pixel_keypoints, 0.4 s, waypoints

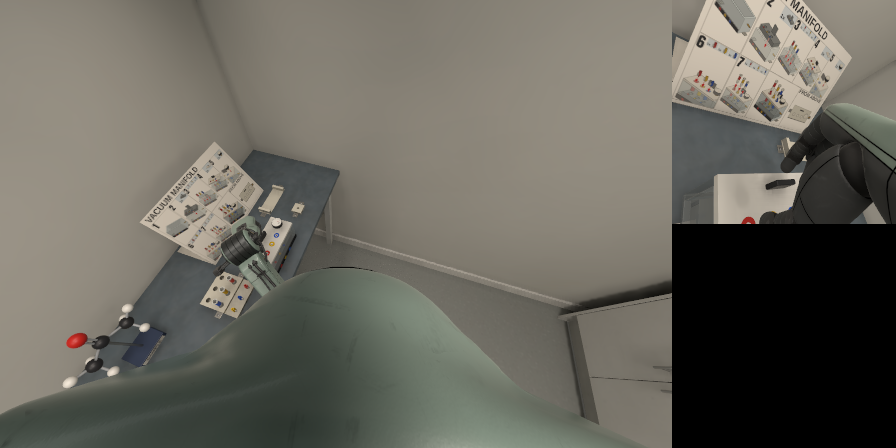R -285 65 801, 13 38 92, -55 -74 39, 31, tips 19 21 148, 20 91 150, 8 52 89, -13 49 79. Base. Camera 1749, 0 -52 -86

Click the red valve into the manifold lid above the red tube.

R396536484419549499408539486t500500500m500500500r500500500 B500500500
